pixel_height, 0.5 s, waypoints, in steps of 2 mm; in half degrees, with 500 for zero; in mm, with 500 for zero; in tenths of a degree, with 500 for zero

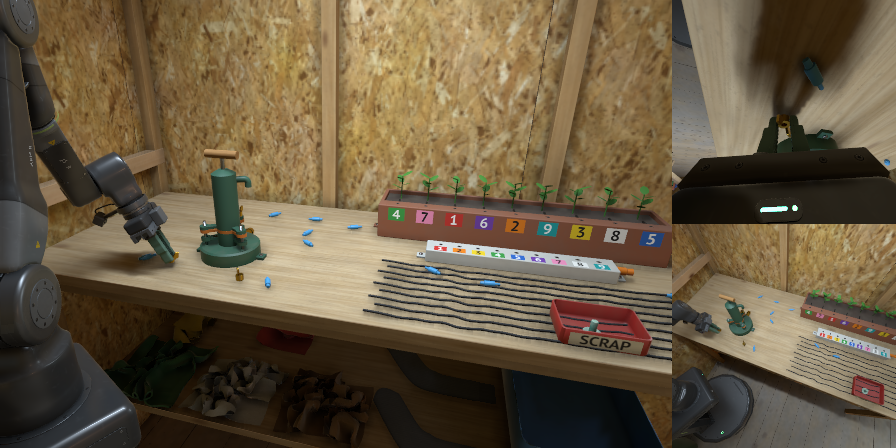R -397 455 911, 40 91 6, -14 0 99, 16. Base. Camera 1341, 0 38 93, 100 0 0

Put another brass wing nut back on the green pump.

R190217484500483500484
